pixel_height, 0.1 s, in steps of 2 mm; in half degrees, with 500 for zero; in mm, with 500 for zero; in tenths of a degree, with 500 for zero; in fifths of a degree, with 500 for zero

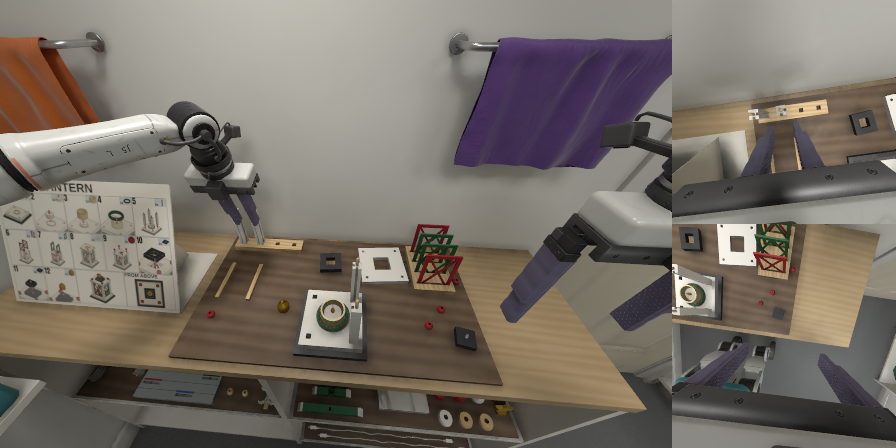R 294 279 156, 0 100 0, 100 0 -8, 128. L -228 377 467, 2 97 26, 100 0 -8, 35. Base. Head 4 40. Camera 1376, 0 64 77, 100 0 0

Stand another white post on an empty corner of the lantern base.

R568312549 L247219495500500500500 E500500
